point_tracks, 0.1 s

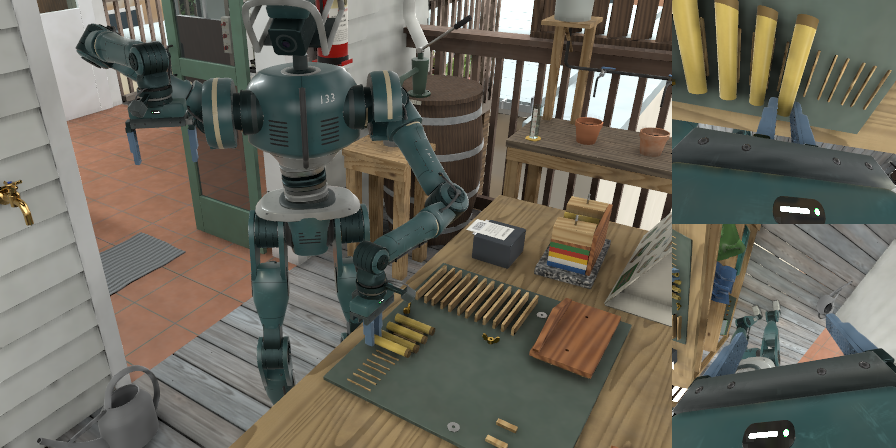R -364 -144 1290, 3 88 47, -100 6 -5, 110. L 85 258 1377, 5 89 45, -59 39 -71, 19. Base. Camera 920, -3 -88 -47
0: (155.8, 101.2, 1.233)
1: (195.8, 154.3, 1.293)
2: (134.5, 157.5, 1.287)
10: (371.0, 291.5, 1.323)
11: (367.6, 340.2, 1.363)
12: (376.9, 331.4, 1.390)
base: (0.000, 0.000, 0.000)

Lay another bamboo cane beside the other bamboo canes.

0: (155.8, 101.1, 1.233)
1: (195.9, 154.2, 1.293)
2: (134.5, 157.4, 1.287)
10: (378.3, 275.9, 1.320)
11: (377.0, 323.0, 1.367)
12: (381.7, 318.6, 1.381)
